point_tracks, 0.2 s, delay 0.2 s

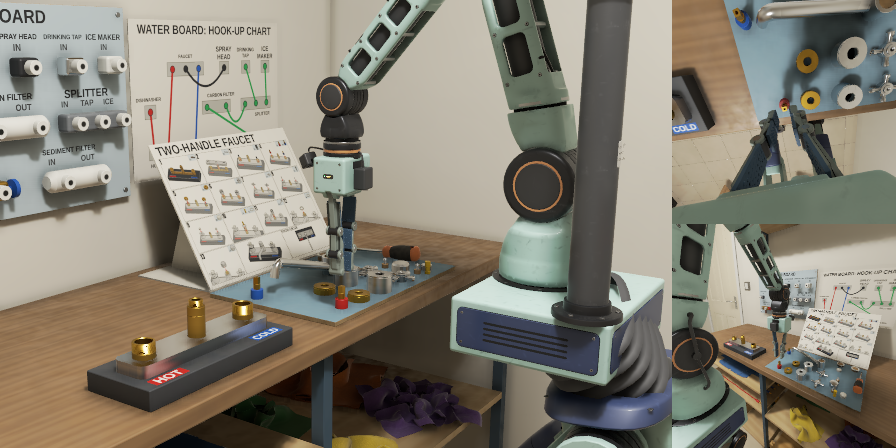R 10 63 1461, 0 98 21, 48 -18 86, 21. Base. Camera 467, 1 -98 -21
0: (340.9, 190.7, 1.436)
1: (334.8, 262.2, 1.443)
2: (346.2, 257.0, 1.479)
base: (0.000, 0.000, 0.000)

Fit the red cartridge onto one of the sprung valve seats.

0: (340.5, 192.0, 1.436)
1: (334.5, 263.4, 1.444)
2: (345.9, 258.0, 1.480)
